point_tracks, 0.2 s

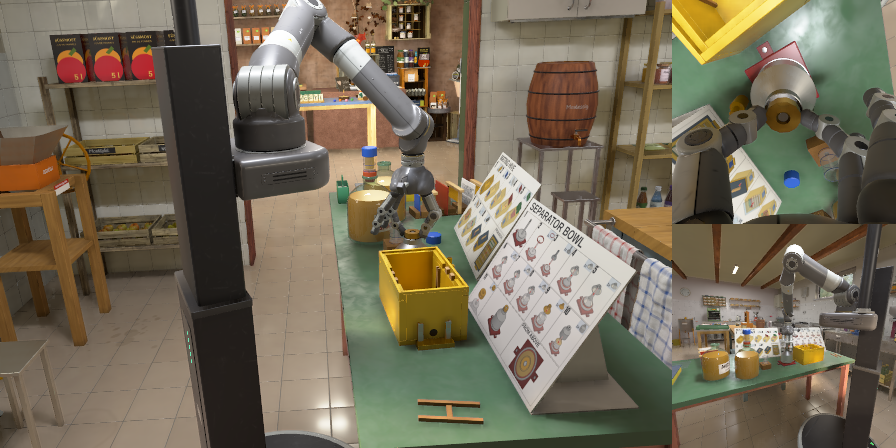R 204 14 1438, 4 95 32, -88 -12 47, 36, tips 0 -31 176, 30 96 176, 0 28 178, -30 95 176. Base. Camera 629, -4 -95 -32
0: (411.6, 184.6, 1.400)
1: (421.3, 229.4, 1.425)
2: (401.7, 226.8, 1.451)
3: (0.000, -0.031, 0.176)
4: (0.030, 0.096, 0.176)
5: (0.000, 0.028, 0.178)
6: (-0.030, 0.095, 0.176)
base: (0.000, 0.000, 0.000)

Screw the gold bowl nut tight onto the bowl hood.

0: (411.3, 184.3, 1.399)
1: (421.3, 229.2, 1.424)
2: (401.1, 226.6, 1.450)
3: (0.000, -0.033, 0.176)
4: (0.030, 0.097, 0.175)
5: (0.000, 0.029, 0.178)
6: (-0.030, 0.097, 0.176)
